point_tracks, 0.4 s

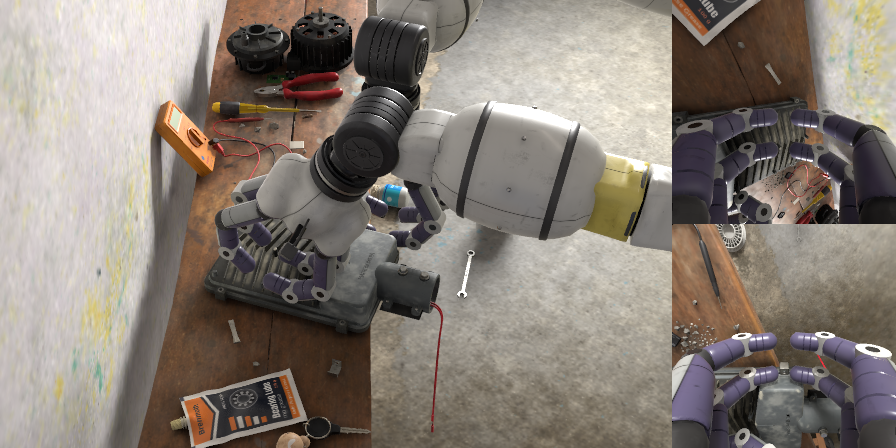R 83 10 1478, 2 73 68, 94 23 -27, 18, tips 29 -22 211, 29 22 211, -29 22 211, -29 -22 211. L -108 59 1358, -46 51 73, -81 -57 -12, 18, tips 29 22 211, 29 -22 211, -29 -22 211, -29 22 211. Camera 1035, -2 -73 -68
0: (387.8, 172.1, 1.396)
1: (375.2, 226.6, 1.483)
2: (397.7, 231.9, 1.473)
3: (0.029, -0.022, 0.211)
4: (0.029, 0.022, 0.211)
5: (-0.029, 0.022, 0.211)
6: (-0.029, -0.022, 0.211)
10: (297.1, 221.7, 1.271)
11: (251.8, 255.7, 1.356)
12: (272.7, 270.1, 1.361)
13: (0.029, 0.022, 0.211)
14: (0.029, -0.022, 0.211)
15: (-0.029, -0.022, 0.211)
16: (-0.029, 0.022, 0.211)

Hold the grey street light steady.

0: (387.8, 171.0, 1.395)
1: (375.2, 225.5, 1.482)
2: (397.9, 230.9, 1.471)
6: (-0.029, -0.022, 0.210)
10: (297.1, 221.8, 1.271)
11: (251.7, 255.7, 1.356)
12: (272.6, 270.1, 1.361)
13: (0.029, 0.021, 0.211)
